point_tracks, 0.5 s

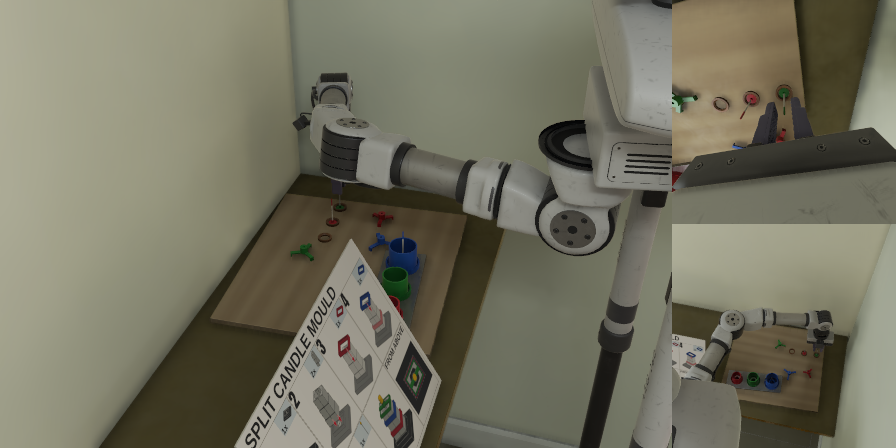R 6 -84 1738, 4 82 57, 24 -56 79, 20. Base. Camera 988, -4 -82 -57
0: (335.7, 134.5, 1.669)
1: (335.7, 188.9, 1.722)
2: (340.1, 179.0, 1.754)
base: (0.000, 0.000, 0.000)

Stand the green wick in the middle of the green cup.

0: (335.7, 134.4, 1.669)
1: (336.7, 186.3, 1.729)
2: (339.0, 181.3, 1.745)
